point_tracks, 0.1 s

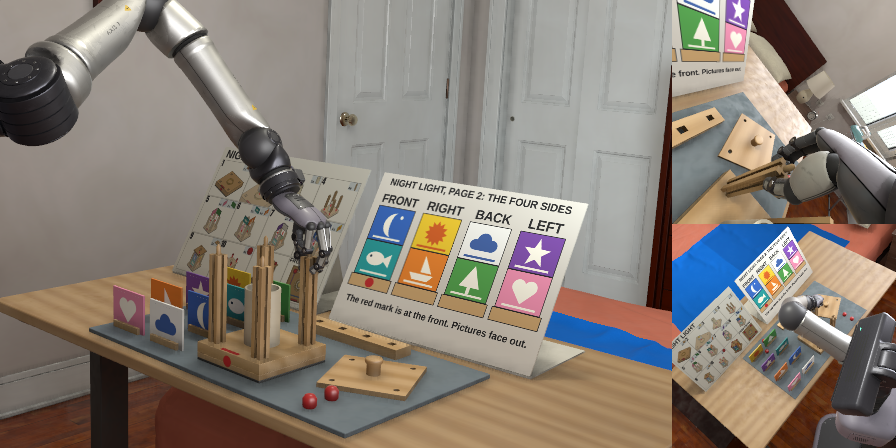R -40 63 1500, -1 99 17, 76 12 -64, 16, tips 12 24 105, 20 52 106, 5 52 106, -9 36 48. Base. Camera 526, 4 -98 -20
0: (310.0, 187.2, 1.480)
1: (300.9, 261.8, 1.512)
2: (317.8, 265.2, 1.489)
3: (0.012, 0.024, 0.105)
4: (0.020, 0.052, 0.106)
5: (0.005, 0.052, 0.106)
6: (-0.009, 0.036, 0.048)
base: (0.000, 0.000, 0.000)

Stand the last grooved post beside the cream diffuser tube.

0: (310.1, 185.3, 1.480)
1: (300.9, 259.9, 1.512)
2: (318.2, 263.3, 1.488)
3: (0.012, 0.023, 0.105)
4: (0.020, 0.053, 0.106)
5: (0.005, 0.053, 0.106)
